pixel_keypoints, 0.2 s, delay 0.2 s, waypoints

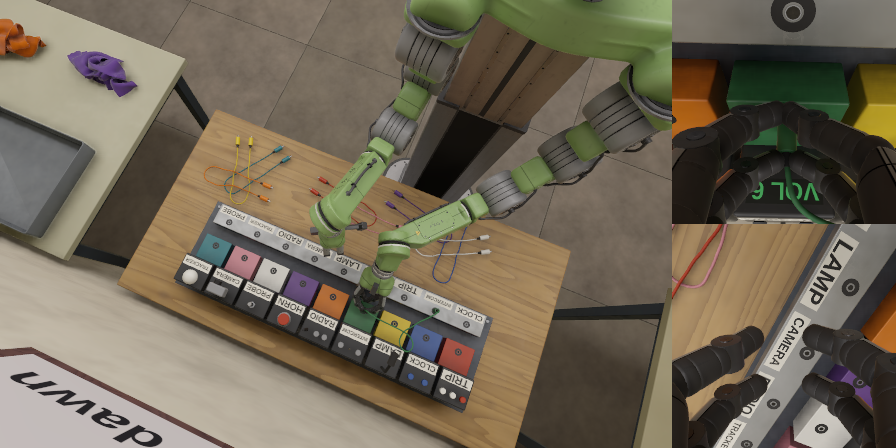R -12 43 1096, 0 25 97, 11 96 -25, 24, tips 18 -20 146, 18 20 147, -18 20 147, -18 -20 147. L 89 234 1141, -23 71 66, 92 39 -10, 0, tips 18 4 146, 18 -6 147, -18 -7 146, -18 11 147. Base. Camera 1237, 0 -25 -97

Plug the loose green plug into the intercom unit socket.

R494506500494508501496534499i500500500m500500500r500500500 L541580498532619500526615500t500483489i500528481m500527483r500470483 B500500500
